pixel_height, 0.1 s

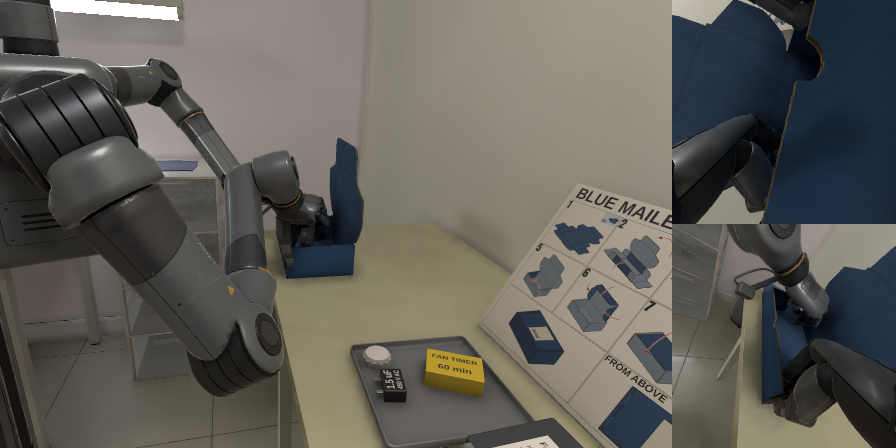R -81 359 823, 0 100 -9, 34 8 94, 11, tips 12 28 123, 24 50 123, 6 62 123, -14 43 55. L -24 369 1034, 43 77 48, -90 30 33, 0, tips 11 -37 107, 24 -47 108, 6 -45 64, -14 -43 57. Base. Camera 407, 1 32 95, 100 -4 0

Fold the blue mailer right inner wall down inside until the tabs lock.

R290266026498502505505t501499500i501506501m500505501r500500502 L320230035500500501500t511481489i499517484m500500500r500500500 B500500500
